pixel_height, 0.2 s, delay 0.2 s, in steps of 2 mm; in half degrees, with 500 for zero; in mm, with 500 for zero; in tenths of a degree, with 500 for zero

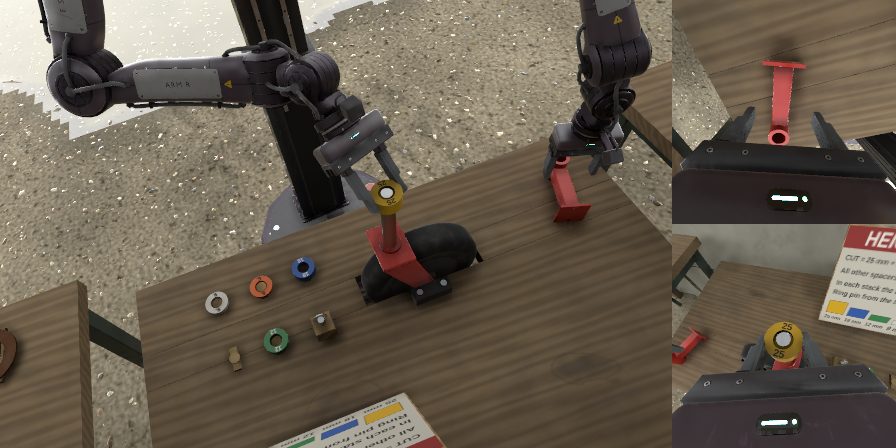R -1 586 412, 46 68 -57, -78 0 -63, 46. L 381 799 590, 0 100 0, -100 0 1, 80. Base. Camera 1614, -11 84 53, 99 13 0

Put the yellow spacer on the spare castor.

R387222474500500500494 L569169407 B500500500
